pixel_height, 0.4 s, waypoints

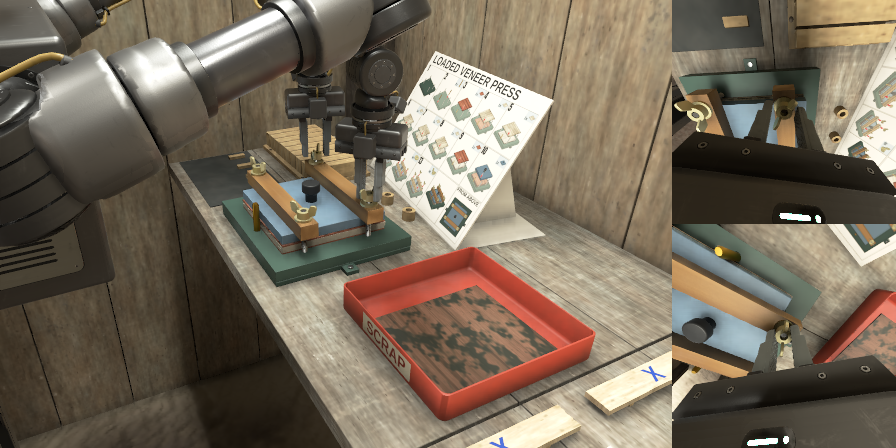R 59 403 863, 0 100 0, 93 0 -36, 19. L -39 399 1055, 0 100 0, 98 -1 19, 31. Base. Camera 488, 0 47 88, 100 0 0

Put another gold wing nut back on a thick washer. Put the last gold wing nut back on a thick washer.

R369189089500500499512 L314149089500500500500
